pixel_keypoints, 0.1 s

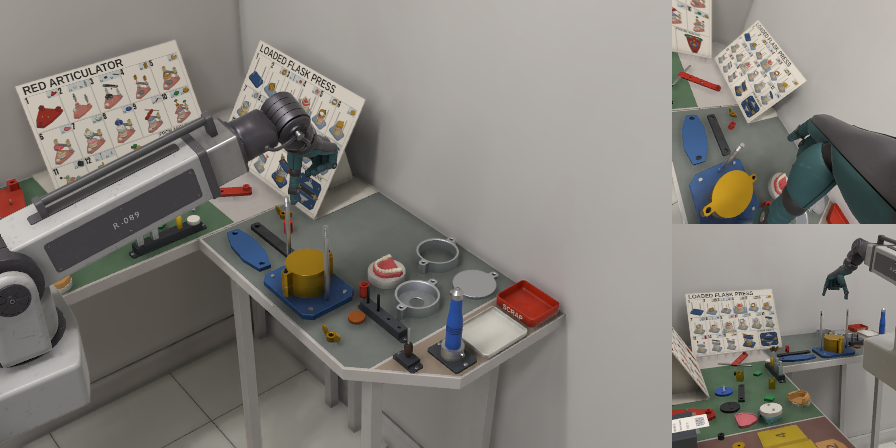R -55 -81 1729, 0 81 58, 39 -54 74, 65, tips 15 -10 122, 16 104 118, 7 36 87, -9 32 78, -18 32 69. Base. Camera 2029, -1 -82 -57

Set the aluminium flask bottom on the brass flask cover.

R479334486467434486492401487t500500500i500500500m500500500r500499499l500500501 B500500500
